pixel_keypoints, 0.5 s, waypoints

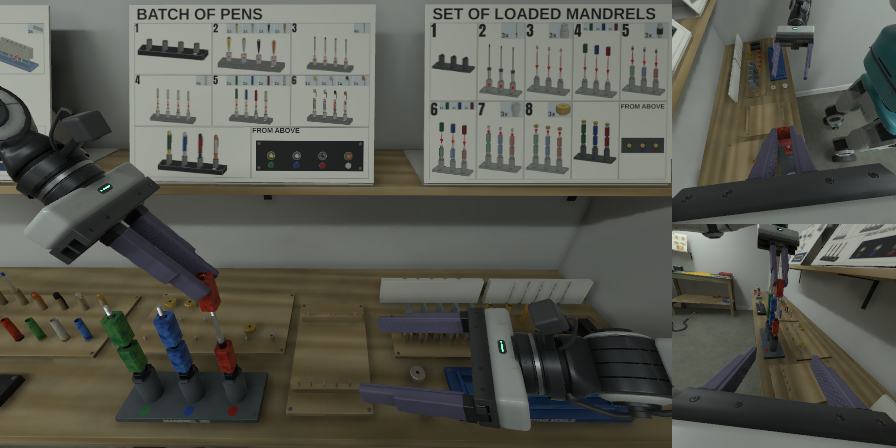R 60 181 411, -89 14 43, 31 -49 81, 100. L -178 76 394, 62 68 40, -1 52 -86, 21. Base. Head 4 31. Camera 1367, 0 -86 -52

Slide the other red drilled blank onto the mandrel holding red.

R637701500 L300548579371641583379615557
